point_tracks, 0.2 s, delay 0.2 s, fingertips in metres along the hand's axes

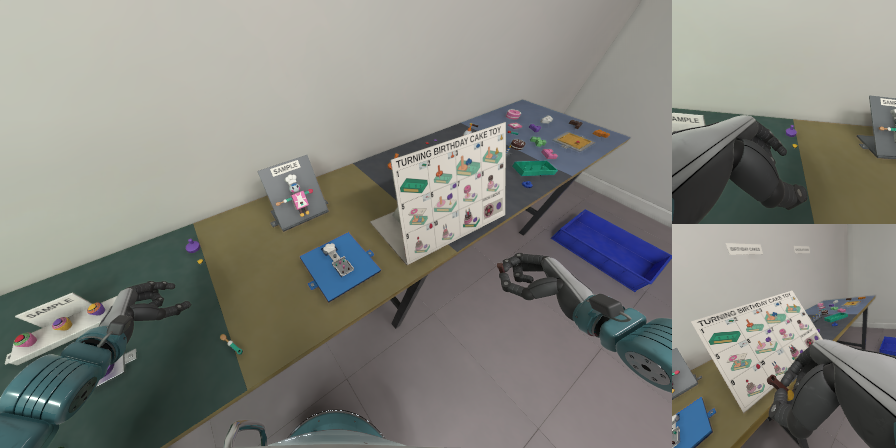R 334 100 502, -70 6 72, 53 -63 57, 0, tips 18 35 106, 19 56 107, 6 44 69. L -351 157 534, 47 2 88, 77 48 -42, 33, tips 15 -13 125, 15 -80 126, 6 -44 74. Base. Head 0 48. Camera 604, 0 -67 -74
0: (579.4, 277.1, 0.416)
1: (496.4, 275.1, 0.497)
2: (497.9, 267.9, 0.508)
3 thumb: (0.018, 0.035, 0.106)
4 index: (0.019, 0.056, 0.107)
5 middle: (0.006, 0.044, 0.069)
10: (102.8, 310.7, 0.428)
11: (180.8, 302.2, 0.522)
12: (168.9, 287.4, 0.545)
13 thumb: (0.015, -0.013, 0.125)
14 index: (0.015, -0.080, 0.126)
15 middle: (0.006, -0.044, 0.074)
base: (0.000, 0.000, 0.000)
head: (0.000, 0.838)

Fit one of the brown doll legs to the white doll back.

0: (579.5, 277.0, 0.417)
1: (496.5, 275.1, 0.497)
2: (497.9, 267.9, 0.508)
3 thumb: (0.018, 0.037, 0.106)
4 index: (0.019, 0.054, 0.106)
5 middle: (0.006, 0.044, 0.070)
10: (103.2, 310.6, 0.428)
11: (183.6, 305.3, 0.518)
12: (166.8, 284.5, 0.550)
13 thumb: (0.015, 0.004, 0.125)
14 index: (0.015, -0.099, 0.126)
head: (0.001, 0.838)
